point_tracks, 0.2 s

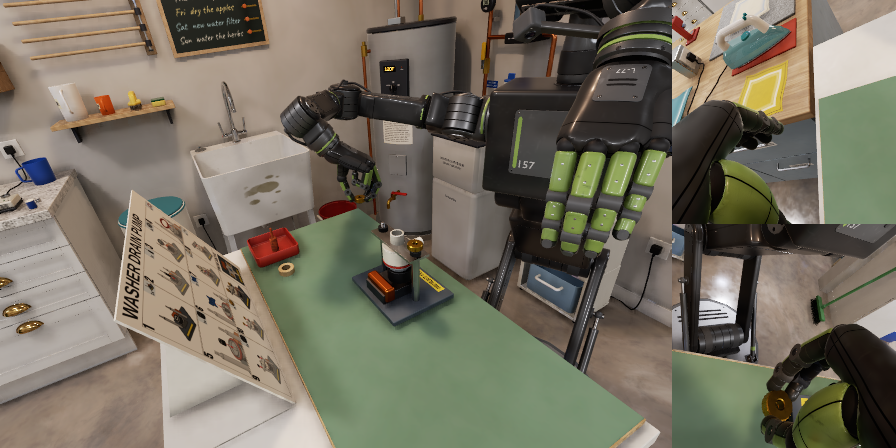R 54 -66 806, 12 87 47, 99 -11 -4, 19, tips 15 30 124, 24 63 126, 5 64 125, -10 43 56, -22 42 51. L 242 -14 356, 13 86 49, 64 -45 62, 96, tips 15 12 123, 21 -106 124, 4 -106 125, -13 -107 122, -28 -104 102. Base. Camera 496, -12 -86 -49
0: (353.5, 144.3, 0.750)
1: (349.9, 195.7, 0.807)
2: (366.4, 193.9, 0.805)
3: (0.015, 0.030, 0.124)
4: (0.024, 0.063, 0.126)
5: (0.005, 0.064, 0.125)
6: (-0.010, 0.043, 0.056)
7: (-0.022, 0.042, 0.051)
10: (599.0, 86.5, 0.297)
11: (581.2, 188.0, 0.392)
12: (556.5, 236.2, 0.320)
13: (0.015, 0.012, 0.123)
14: (0.021, -0.106, 0.124)
15: (0.004, -0.106, 0.125)
16: (-0.013, -0.107, 0.122)
17: (-0.028, -0.104, 0.102)
base: (0.000, 0.000, 0.000)

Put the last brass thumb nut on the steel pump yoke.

0: (356.8, 133.8, 0.709)
1: (356.9, 189.1, 0.763)
2: (366.4, 186.3, 0.770)
3: (0.017, 0.044, 0.120)
4: (0.023, 0.055, 0.124)
5: (0.005, 0.058, 0.123)
10: (599.0, 86.0, 0.297)
11: (581.1, 187.6, 0.392)
12: (556.3, 235.6, 0.320)
